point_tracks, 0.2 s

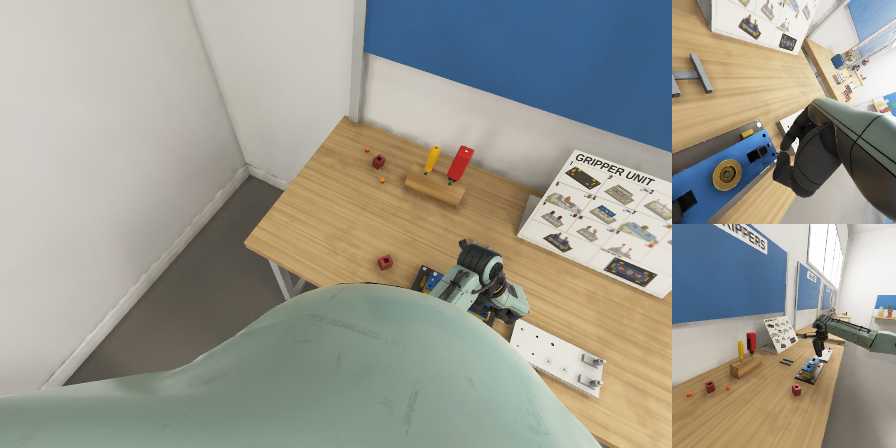R 403 232 865, -7 67 74, 100 8 3, 0, tips 22 41 129, 25 64 132, 8 55 76, -13 51 67. Base. Camera 942, 0 -51 -86
0: (509.4, 287.1, 0.777)
1: (484.6, 311.0, 0.865)
2: (492.1, 311.5, 0.865)
3: (0.022, 0.041, 0.129)
4: (0.025, 0.064, 0.132)
5: (0.008, 0.055, 0.076)
6: (-0.013, 0.051, 0.067)
base: (0.000, 0.000, 0.000)

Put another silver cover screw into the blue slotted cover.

0: (508.8, 287.8, 0.780)
1: (484.0, 311.4, 0.868)
2: (491.4, 311.9, 0.869)
3: (0.023, 0.049, 0.125)
4: (0.026, 0.056, 0.127)
5: (0.008, 0.054, 0.076)
